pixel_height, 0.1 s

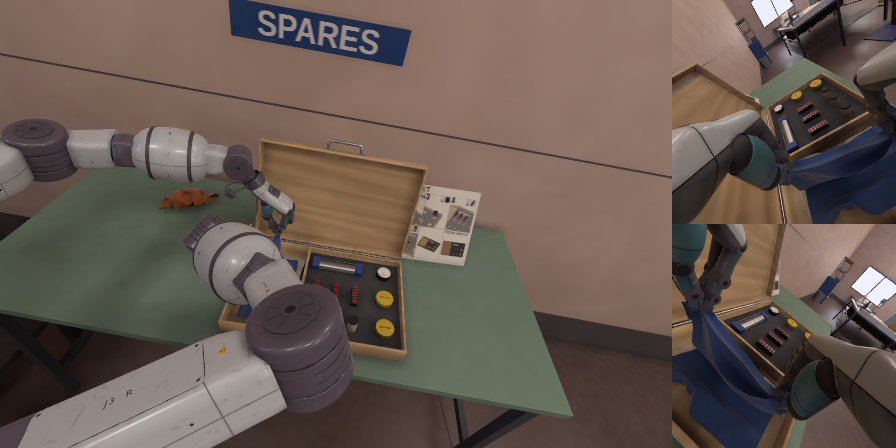R -112 780 555, 0 100 1, 100 0 9, 0, tips 20 47 153, 30 58 154, 8 58 153. L -95 735 756, 0 100 0, -100 0 5, 0, tips 21 -52 153, 30 -63 155, 5 -58 153. Base. Camera 928, 9 67 74, 99 -13 0

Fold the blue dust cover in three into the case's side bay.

R252290123500501500501t507537483i498476488m499491494 L269232169500501500500t505462481i498527487m502510494 B500500500
